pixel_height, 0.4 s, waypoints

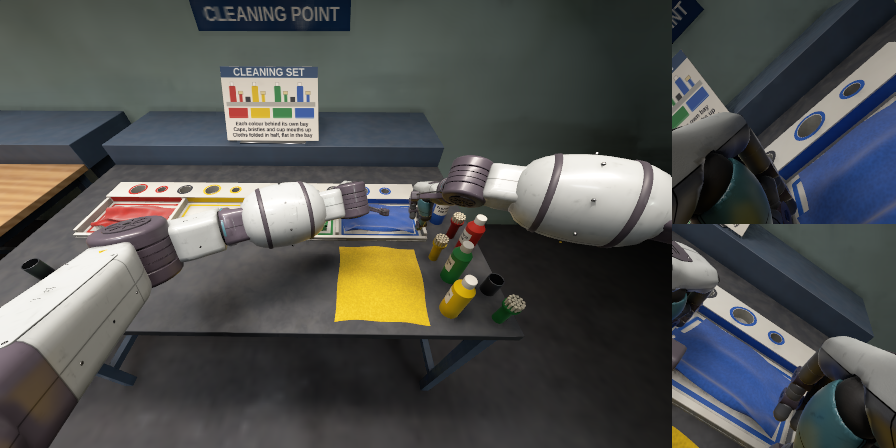R 246 509 515, 0 100 1, 1 -1 100, 24, tips 21 36 153, 30 80 154, 6 80 154. L 32 575 627, -14 96 25, -4 24 -97, 0, tips 30 -54 100, 26 -60 154, 8 -54 93. Base. Head 0 46. Camera 633, 0 72 70, 100 0 0

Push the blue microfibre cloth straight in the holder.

R416218124t500500500i500500500m500500500 L343212043t500499500i500500500m501499500 B500500500 E500500
